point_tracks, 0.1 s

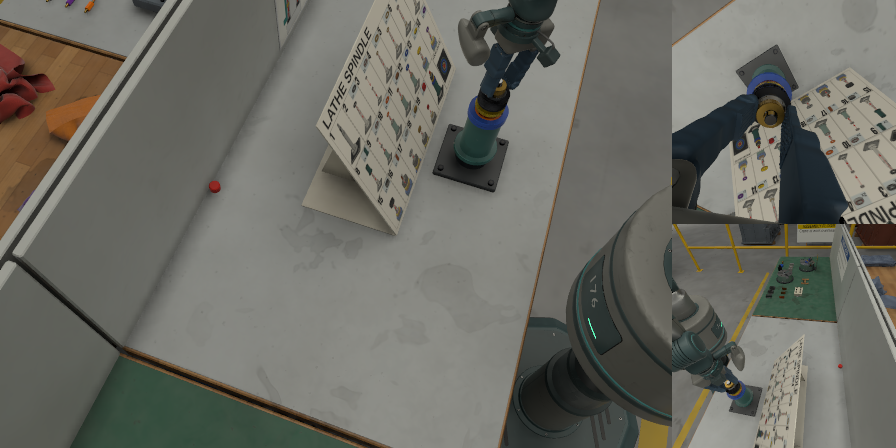R 286 -255 1109, -12 51 85, -91 29 -30, 33. Base. Camera 1116, 1 -46 -89
0: (513.7, 35.0, 1.007)
1: (501.3, 82.1, 1.117)
2: (477.7, 88.5, 1.101)
base: (0.000, 0.000, 0.000)

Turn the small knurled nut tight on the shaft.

0: (512.8, 35.4, 1.007)
1: (499.8, 84.4, 1.114)
2: (476.1, 81.1, 1.111)
